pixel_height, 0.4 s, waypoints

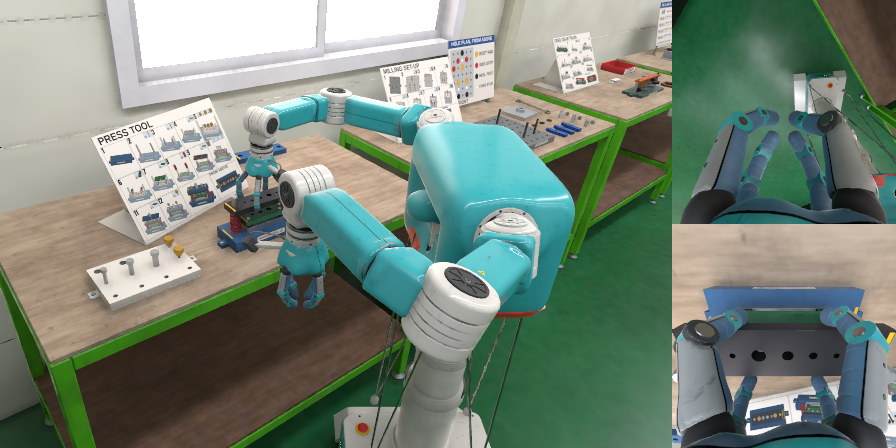R -154 689 1224, -1 100 -1, -100 -1 7, 94, tips 0 -54 123, 54 0 123, 0 54 123, -54 0 123. L -19 587 696, -1 100 0, -70 -1 72, 19, tips 0 16 123, 16 0 123, 0 -16 123, -16 0 123. Base. Camera 801, 4 53 85, 100 -7 0

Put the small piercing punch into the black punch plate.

R260165205500500500499t500500500i500500500m500500500r500500500 L300296215500500500499t500499500i500500500m500500500r500500500 B500500500
